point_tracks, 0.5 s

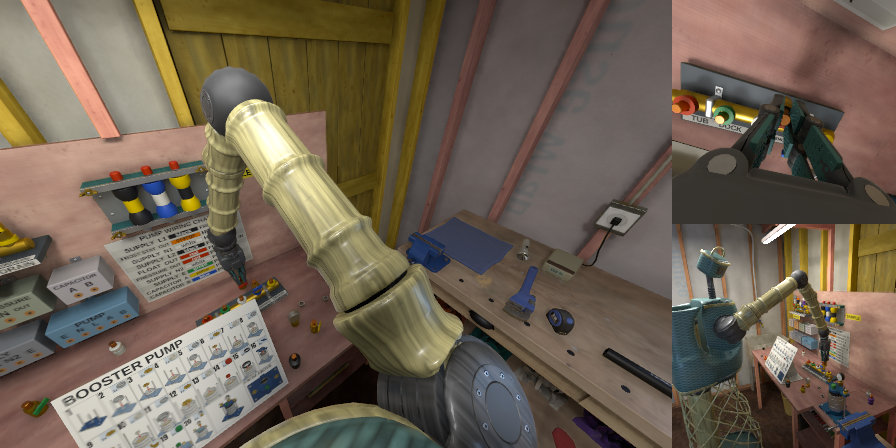R -387 212 895, -3 78 62, 74 -40 54, 11. Base. Head -49 35. Camera 821, 0 -81 -58
0: (230.1, 255.3, 0.820)
1: (234.2, 278.1, 0.887)
2: (241.8, 274.0, 0.903)
base: (0.000, 0.000, 0.000)
head: (-0.859, 0.618)

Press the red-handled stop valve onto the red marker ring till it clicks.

0: (190.3, 270.8, 0.706)
1: (200.3, 295.8, 0.772)
2: (206.5, 292.6, 0.782)
head: (-0.858, 0.619)
